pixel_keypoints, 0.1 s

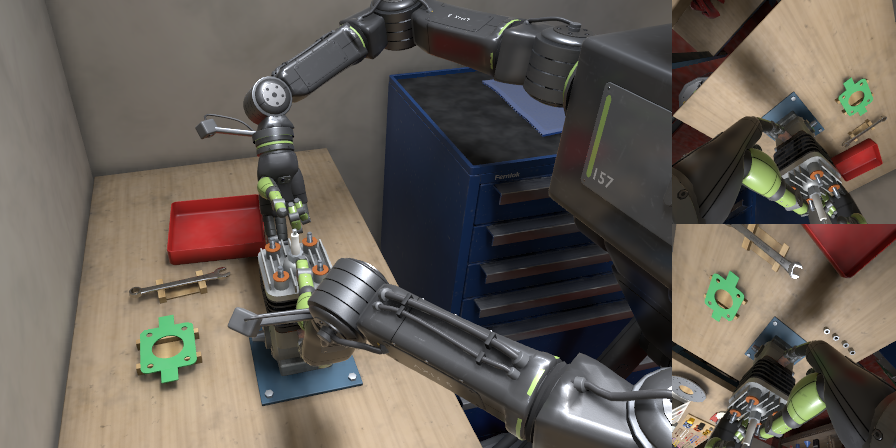R -81 20 912, 25 73 -63, -6 66 75, 96, tips 16 -12 123, 24 106 124, 7 107 125, -10 41 66, -21 39 59. L -39 107 788, -23 -34 91, -6 -93 -36, 96, tips 15 12 123, 24 -105 124, 6 -106 125, -10 -40 66, -21 -39 60. Base. Camera 706, 0 -82 -57

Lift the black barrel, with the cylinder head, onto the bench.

R433444492t500500500i500500500m500500499r500500500l500500499 L487686514464554512471669512t500500500i499500500m500500500r500500500l500500500 B500500500
